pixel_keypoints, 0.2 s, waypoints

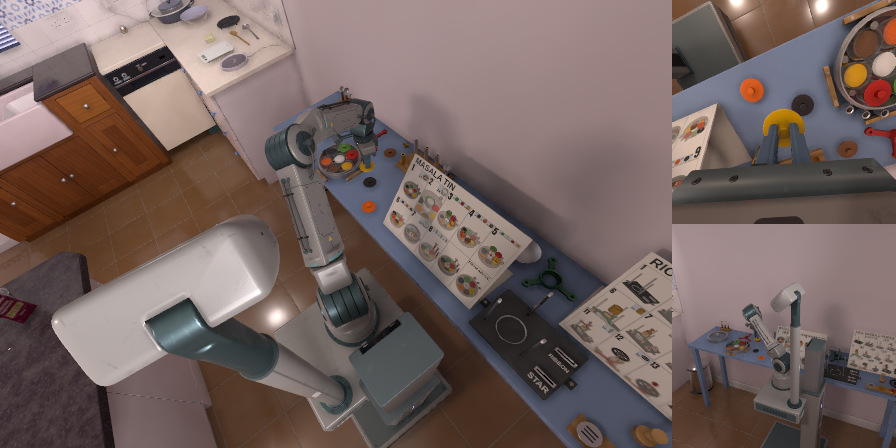R 114 -225 1133, 17 55 81, -28 -76 58, 14. Base. Camera 993, -18 -55 -82

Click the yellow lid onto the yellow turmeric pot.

R518369545523408545521403538 B500500500
